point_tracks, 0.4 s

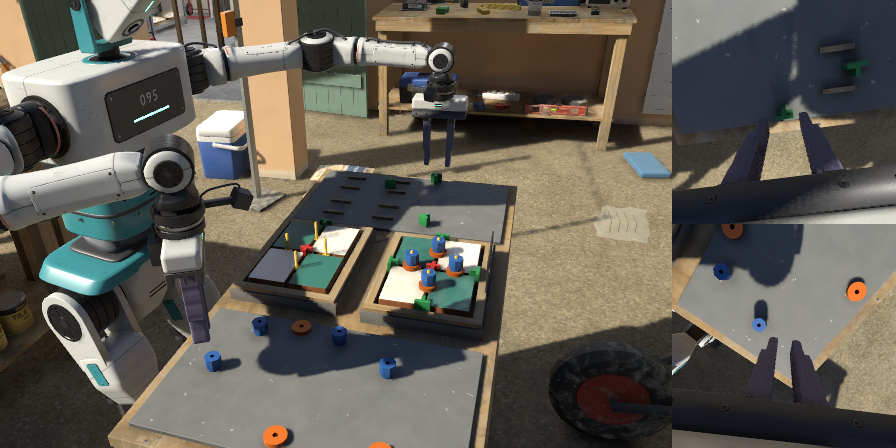R -197 151 848, 4 87 48, 19 47 -86, 18. L 259 -163 1491, 4 87 48, -95 -11 28, 41. Camera 659, -4 -87 -48
0: (186.2, 257.2, 0.791)
1: (199.9, 319.1, 0.865)
2: (199.6, 335.4, 0.832)
10: (438.5, 113.9, 1.432)
11: (424.5, 158.3, 1.499)
12: (448.5, 160.2, 1.482)

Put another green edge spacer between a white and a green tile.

0: (186.3, 257.1, 0.791)
1: (199.9, 319.0, 0.865)
2: (199.6, 335.3, 0.832)
10: (438.4, 116.1, 1.435)
11: (424.6, 160.4, 1.502)
12: (448.5, 162.2, 1.484)
